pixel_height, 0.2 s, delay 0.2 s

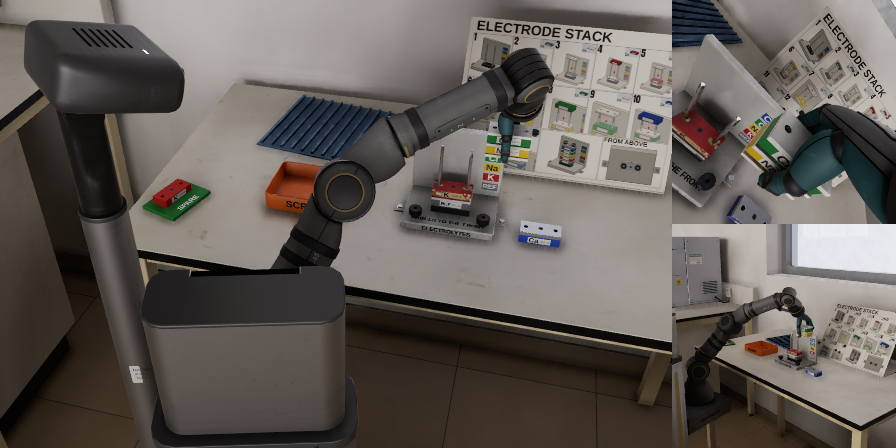R 288 672 1094, 0 100 0, 26 0 97, 35, tips 12 14 104, 18 62 105, 3 62 105. Base. Camera 843, 0 61 80, 100 1 0

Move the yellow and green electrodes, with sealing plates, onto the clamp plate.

R533196086500500500485t501517497i500489498m500494498 B500500500
